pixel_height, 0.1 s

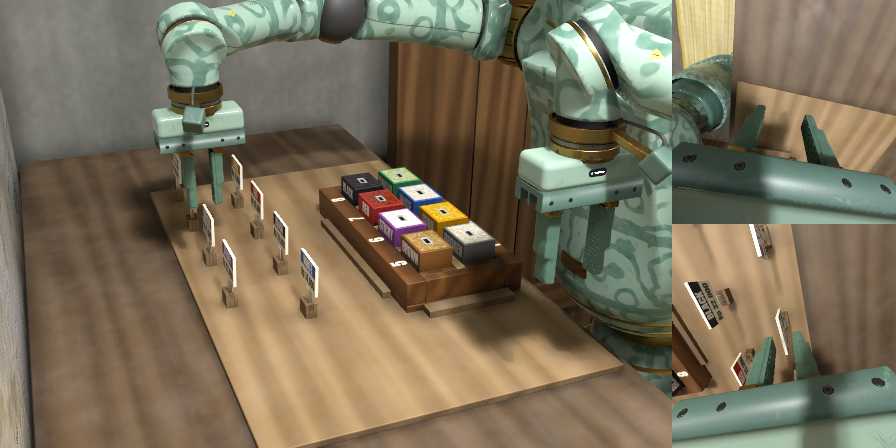R -181 429 1015, 0 100 0, -94 0 -34, 22. L 228 382 720, 0 100 -1, -94 0 -34, 45. Base. Camera 541, 0 42 91, 100 1 0

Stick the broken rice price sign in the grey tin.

R204200103500500501500 L568264159 B500500500
